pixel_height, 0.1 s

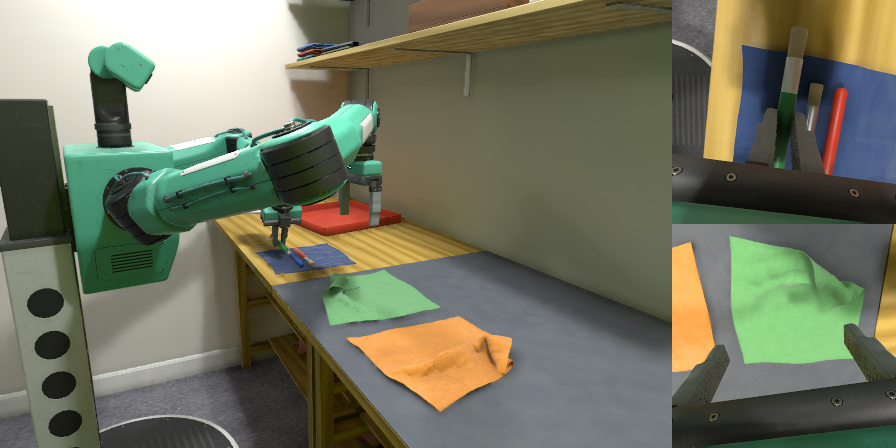R 48 233 1004, 0 100 0, -50 0 87, 110. L -171 391 1335, -14 94 31, 92 1 38, 14. Base. Camera 443, 0 25 97, 100 0 0

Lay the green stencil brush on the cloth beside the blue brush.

R357214210500500500500 L279242050500500500486 B500500500
